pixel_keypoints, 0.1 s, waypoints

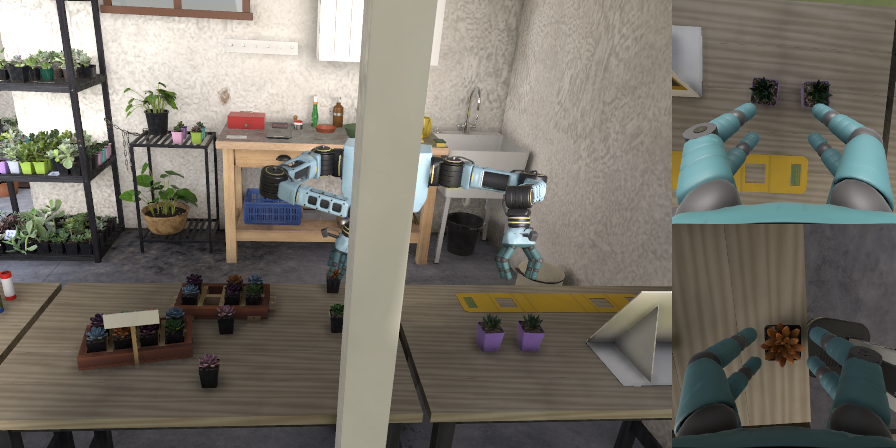R -3 150 1712, -35 86 36, -2 -39 92, 54, tips 19 -35 131, 19 35 131, -19 35 131, -19 -35 131. L 520 143 1463, -1 100 2, -99 -1 -13, 57, tips 19 37 131, 19 -37 131, -19 -37 131, -19 37 131. Base. Camera 886, 5 -92 -39

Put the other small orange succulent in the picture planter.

R511531506498583509498569503t500501500i500501500m500501500r500499500 L680511500666573500693573500t500501500i500500500m500499500r500501500 B500501500
